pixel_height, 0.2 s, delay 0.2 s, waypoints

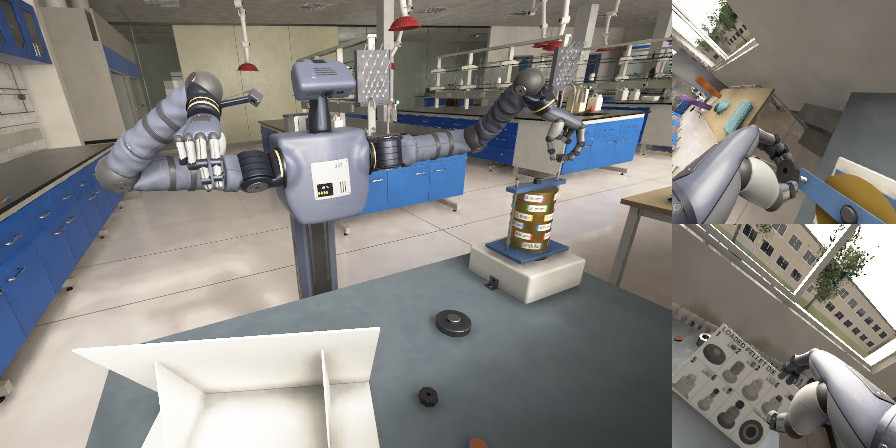R -227 147 592, 5 96 -26, 19 -26 -95, 46, tips 15 16 125, 24 78 126, 6 78 125, -10 40 66, -22 39 60. L 617 204 923, 3 100 -1, -98 3 18, 25, tips 15 -25 124, 24 -65 125, 5 -65 126, -10 -43 56, -22 -42 51. Base. Camera 574, -2 38 93, 100 5 0

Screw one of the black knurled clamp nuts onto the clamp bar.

R216182427501502500501t500500500i500500500m500500500r500501499l500500500 L560162349500499499485t502472491i498512496m500514494r500501500l501501502 B500500501
